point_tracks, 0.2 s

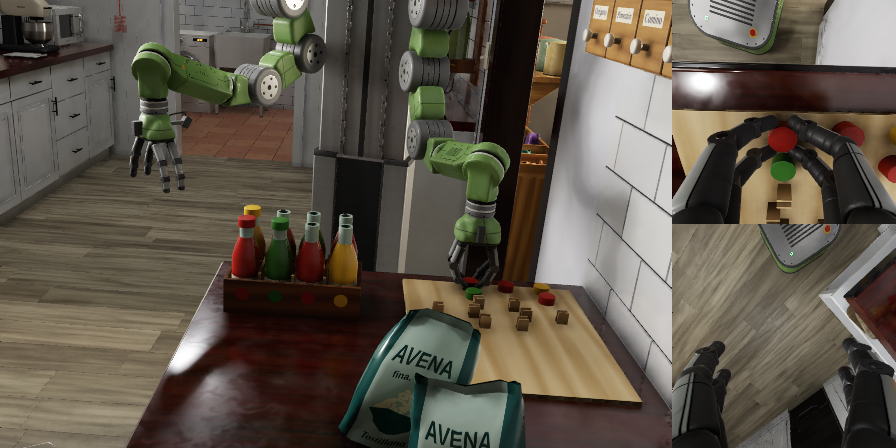R -408 -105 1552, -6 94 33, 69 28 -67, 126, tips 18 -74 147, 18 74 147, -18 74 147, -18 -74 147. L 287 120 1448, -6 94 33, 100 7 -2, 10, tips 19 11 147, 18 -15 147, -18 -15 146, -18 12 147. Base. Camera 604, 6 -94 -33
0: (153.9, 124.7, 1.512)
1: (139.7, 169.6, 1.601)
2: (172.4, 184.6, 1.503)
3: (0.018, -0.074, 0.147)
4: (0.018, 0.074, 0.147)
5: (-0.018, 0.074, 0.147)
6: (-0.018, -0.074, 0.147)
10: (477.0, 226.5, 1.408)
11: (477.0, 280.1, 1.448)
12: (462.9, 279.1, 1.449)
13: (0.019, 0.011, 0.147)
14: (0.018, -0.015, 0.147)
15: (-0.018, -0.015, 0.146)
16: (-0.018, 0.012, 0.147)
base: (0.000, 0.000, 0.000)

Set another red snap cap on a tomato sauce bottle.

0: (153.9, 124.6, 1.512)
1: (139.7, 169.6, 1.601)
2: (172.4, 184.5, 1.503)
10: (474.5, 215.0, 1.398)
11: (472.1, 269.1, 1.438)
12: (462.6, 268.4, 1.438)
13: (0.019, 0.009, 0.145)
14: (0.018, -0.010, 0.145)
15: (-0.018, -0.012, 0.145)
16: (-0.018, 0.008, 0.145)
